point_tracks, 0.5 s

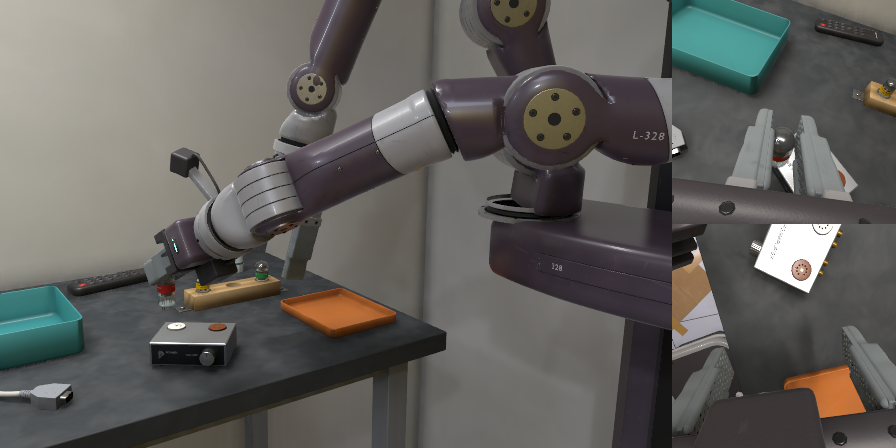R -82 43 858, -25 95 19, -55 -30 78, 94. L -211 56 795, -66 37 66, 66 -15 74, 21. Camera 1160, 1 -98 -21
0: (294.9, 167.8, 0.835)
1: (295.1, 270.3, 0.813)
2: (254.2, 241.4, 0.902)
10: (216.3, 233.2, 0.716)
11: (178.1, 264.9, 0.810)
12: (149.8, 271.5, 0.780)

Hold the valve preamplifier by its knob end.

10: (218.5, 232.4, 0.716)
11: (177.8, 264.6, 0.808)
12: (154.3, 270.1, 0.783)
